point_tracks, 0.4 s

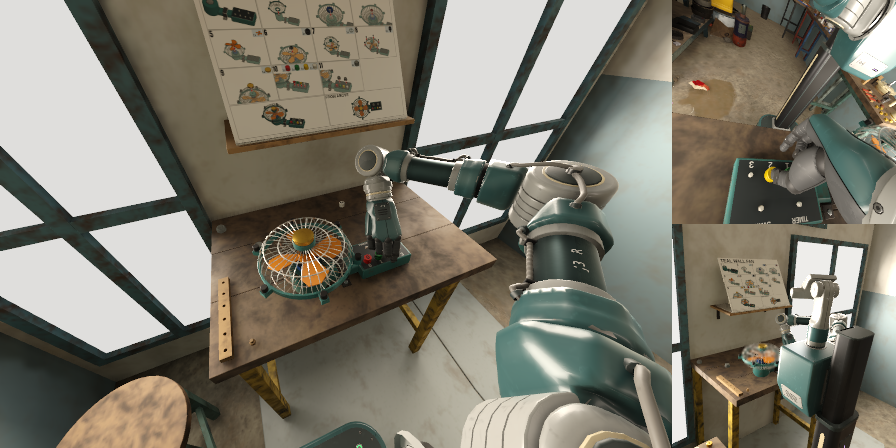R 138 69 560, 19 75 64, -2 65 -76, 16, tips 14 25 125, 15 68 126, 6 43 74, -10 41 66, -21 39 60. Base. Head -21 43. Camera 490, -2 -75 -66
0: (388.6, 213.5, 0.483)
1: (389.2, 245.4, 0.573)
2: (391.6, 256.0, 0.547)
3: (0.014, 0.025, 0.125)
4: (0.015, 0.068, 0.126)
5: (0.006, 0.043, 0.074)
6: (-0.010, 0.041, 0.066)
7: (-0.021, 0.039, 0.060)
base: (0.000, 0.000, 0.000)
head: (-0.364, 0.759)

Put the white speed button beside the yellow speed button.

0: (388.6, 207.0, 0.475)
1: (389.5, 240.4, 0.565)
2: (391.6, 251.3, 0.538)
3: (0.016, 0.024, 0.125)
4: (0.015, 0.070, 0.126)
5: (0.006, 0.043, 0.073)
7: (-0.021, 0.039, 0.059)
